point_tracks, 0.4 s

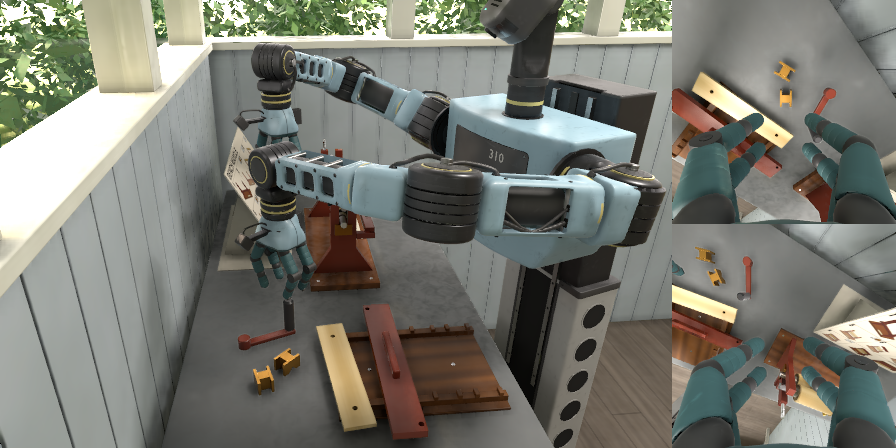R -118 -115 1115, 1 90 43, -54 -36 76, 39, tips 19 -28 130, 19 28 131, -19 28 131, -19 -28 131. L -95 104 944, 1 90 43, -76 -28 59, 42, tips 19 29 131, 19 -29 131, -19 -29 131, -19 29 131. Base. Camera 705, 0 -90 -44
0: (275.9, 112.3, 1.063)
1: (285.7, 172.7, 1.092)
2: (272.7, 164.8, 1.137)
3: (0.019, -0.028, 0.130)
4: (0.019, 0.028, 0.131)
5: (-0.019, 0.028, 0.131)
6: (-0.019, -0.028, 0.131)
10: (278.3, 220.3, 0.892)
11: (270.3, 275.2, 0.962)
12: (294.4, 287.0, 0.925)
13: (0.019, 0.029, 0.131)
14: (0.019, -0.029, 0.131)
15: (-0.019, -0.029, 0.131)
16: (-0.019, 0.029, 0.131)
base: (0.000, 0.000, 0.000)

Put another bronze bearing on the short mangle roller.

0: (275.9, 112.3, 1.063)
1: (285.7, 172.8, 1.092)
2: (272.6, 164.8, 1.137)
3: (0.019, -0.027, 0.130)
4: (0.019, 0.027, 0.131)
5: (-0.019, 0.027, 0.131)
6: (-0.019, -0.029, 0.131)
10: (281.8, 272.8, 0.939)
11: (273.5, 321.2, 1.010)
12: (296.8, 334.5, 0.973)
13: (0.019, 0.029, 0.132)
